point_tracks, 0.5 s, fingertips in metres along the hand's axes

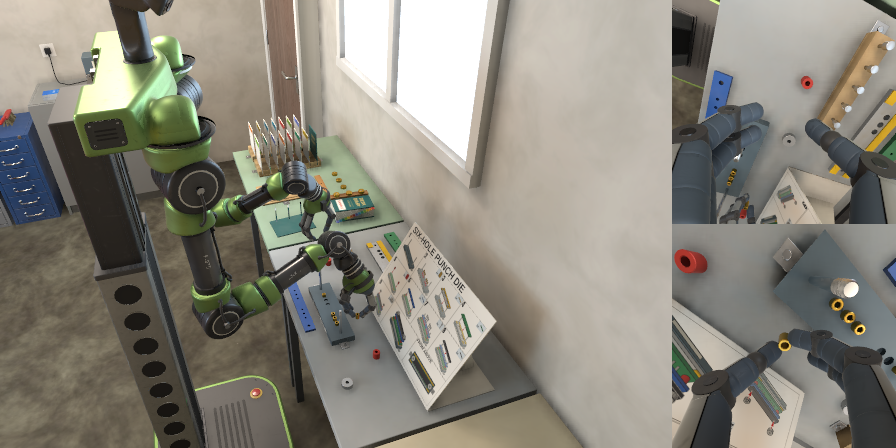R 65 252 1466, 3 82 57, -91 -21 35, 14, tips 0 -11 146, 12 12 145, -12 29 147. L -55 25 1629, 2 82 58, 81 -35 47, 38, tips 0 28 146, 12 -27 147, -12 -28 147. Base. Camera 1935, -2 -82 -57
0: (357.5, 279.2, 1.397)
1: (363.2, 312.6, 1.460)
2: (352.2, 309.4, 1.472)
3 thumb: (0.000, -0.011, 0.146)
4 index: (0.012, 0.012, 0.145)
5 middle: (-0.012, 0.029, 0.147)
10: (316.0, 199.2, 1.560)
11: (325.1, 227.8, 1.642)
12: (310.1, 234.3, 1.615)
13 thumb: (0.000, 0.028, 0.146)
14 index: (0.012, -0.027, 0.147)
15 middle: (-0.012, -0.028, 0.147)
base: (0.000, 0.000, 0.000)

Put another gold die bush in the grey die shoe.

0: (328.0, 262.9, 1.466)
1: (332.4, 294.2, 1.533)
2: (325.9, 293.6, 1.536)
3 thumb: (0.000, -0.009, 0.145)
4 index: (0.012, 0.009, 0.144)
5 middle: (-0.012, 0.028, 0.147)
10: (316.1, 199.2, 1.560)
11: (325.2, 227.8, 1.642)
12: (310.2, 234.3, 1.615)
13 thumb: (0.000, 0.029, 0.146)
14 index: (0.012, -0.027, 0.146)
15 middle: (-0.012, -0.027, 0.147)
